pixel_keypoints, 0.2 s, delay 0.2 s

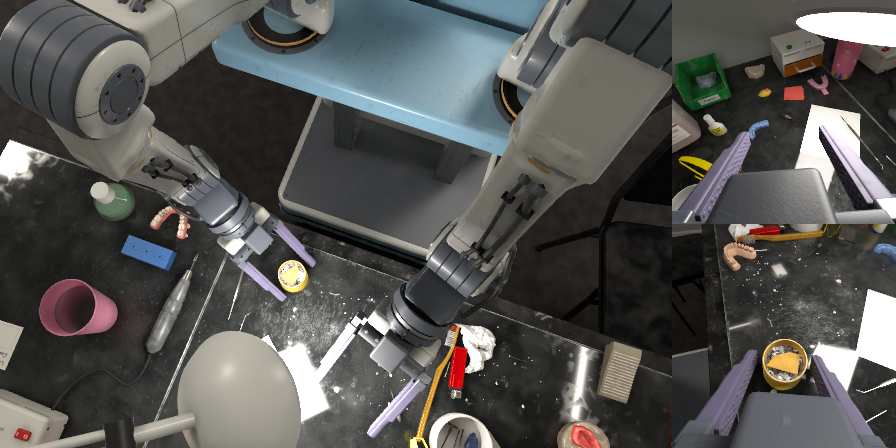R -69 85 861, 54 62 57, -64 74 -20, 62. L 14 217 649, -49 76 43, -78 -60 17, 80. Camera 877, 0 -26 -96

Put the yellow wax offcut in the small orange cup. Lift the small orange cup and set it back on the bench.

R392482460463518466420590461 L564665500479723500543803500
